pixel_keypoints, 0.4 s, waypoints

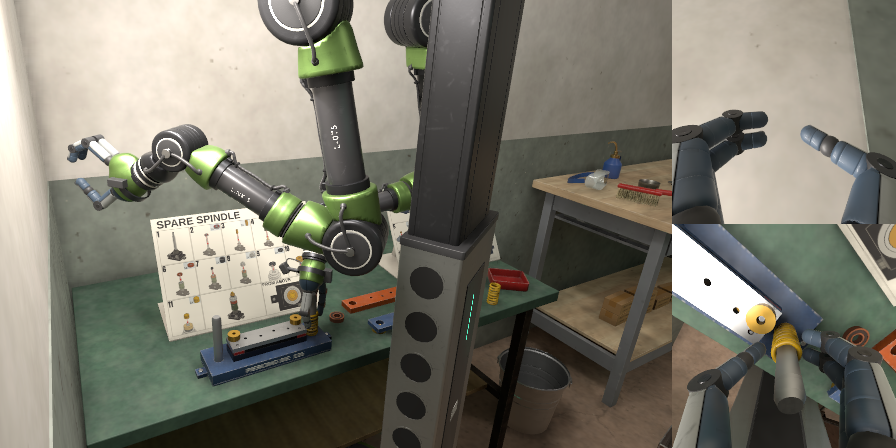R -59 221 1148, -4 92 39, 27 -36 89, 40, tips 0 -29 145, 12 28 146, -12 28 146. L -492 -104 896, -97 -16 19, -8 92 37, 32, tips 0 25 129, 12 -24 131, -12 -24 131. Base. Camera 1489, 4 -93 -37

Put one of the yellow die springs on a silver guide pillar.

R476570500471646497479624503t500499500i500501500m500501500 L296430500245468518235362481t500547517i500456517m500456517
